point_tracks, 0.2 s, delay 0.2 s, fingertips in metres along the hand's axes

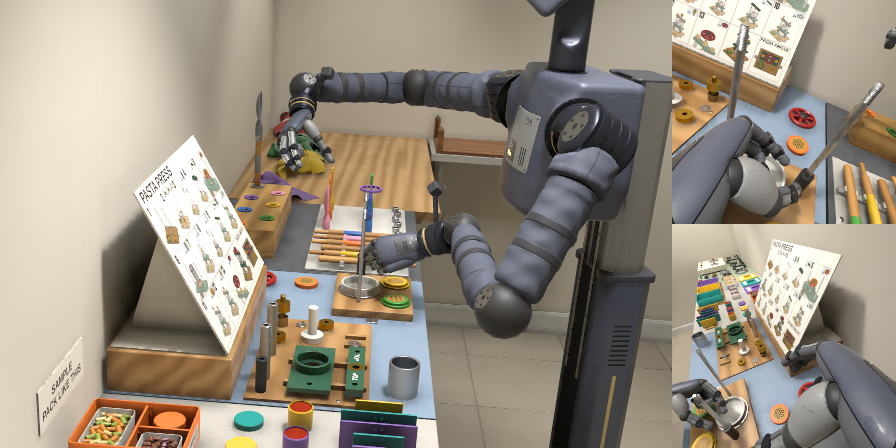R -51 -138 1903, 45 87 -21, -70 19 -69, 89, tips 15 -5 124, 24 99 125, 6 99 125, -9 40 66, -21 39 59. L 74 68 1839, -42 29 86, 88 -11 47, 13, tips 15 -27 125, 15 -65 126, 6 -44 63, -10 -43 56, -22 -41 52. Base. Camera 1521, 6 -95 -31
0: (288.4, 114.7, 1.929)
1: (329.3, 157.1, 1.941)
2: (294.2, 163.8, 1.866)
3 thumb: (0.015, -0.005, 0.124)
4 index: (0.024, 0.099, 0.125)
5 middle: (0.006, 0.099, 0.125)
6 ring: (-0.009, 0.040, 0.066)
7 little: (-0.021, 0.039, 0.059)
10: (397.2, 239.5, 1.736)
11: (376.4, 254.1, 1.846)
12: (363.2, 256.0, 1.831)
13 thumb: (0.015, -0.027, 0.125)
14 index: (0.015, -0.065, 0.126)
15 middle: (0.006, -0.044, 0.063)
16 ring: (-0.010, -0.043, 0.056)
17 little: (-0.022, -0.041, 0.052)
base: (0.000, 0.000, 0.000)

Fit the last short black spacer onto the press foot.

0: (288.6, 114.8, 1.929)
1: (329.4, 157.2, 1.941)
2: (294.3, 163.9, 1.865)
3 thumb: (0.015, -0.004, 0.124)
4 index: (0.023, 0.098, 0.125)
6 ring: (-0.009, 0.041, 0.066)
10: (421.9, 250.2, 1.664)
11: (388.8, 267.8, 1.764)
12: (377.3, 271.5, 1.741)
14 index: (0.015, -0.067, 0.126)
15 middle: (0.006, -0.043, 0.070)
16 ring: (-0.010, -0.041, 0.062)
17 little: (-0.022, -0.040, 0.058)
